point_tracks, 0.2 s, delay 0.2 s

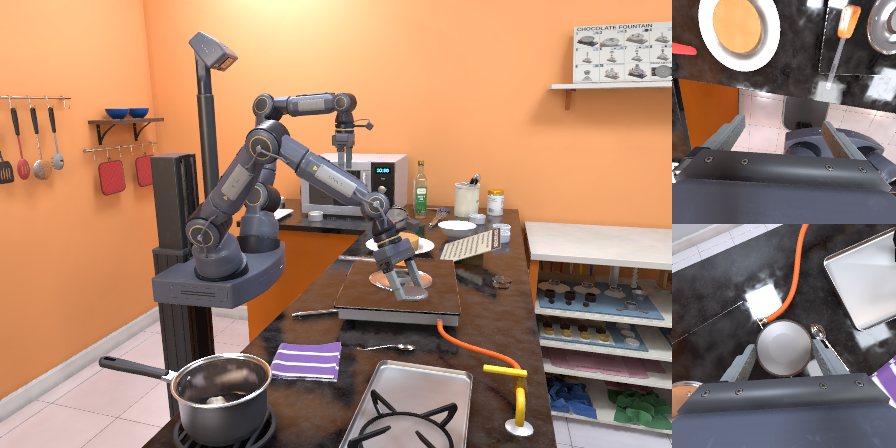R 181 162 1218, 38 92 -6, -60 20 -77, 80. L 33 -202 1759, 1 97 24, -24 23 -94, 110. Base. Camera 1430, -1 -97 -24
0: (389.6, 243.8, 1.225)
1: (418.0, 282.9, 1.256)
2: (398.1, 295.0, 1.179)
10: (344.1, 132.1, 1.730)
11: (340.3, 168.6, 1.698)
12: (348.2, 164.0, 1.820)
base: (0.000, 0.000, 0.000)

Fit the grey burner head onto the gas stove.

0: (384.7, 226.6, 1.304)
1: (408.6, 262.3, 1.348)
2: (399.6, 272.6, 1.267)
10: (344.0, 132.1, 1.730)
11: (340.3, 168.6, 1.698)
12: (348.2, 164.0, 1.820)
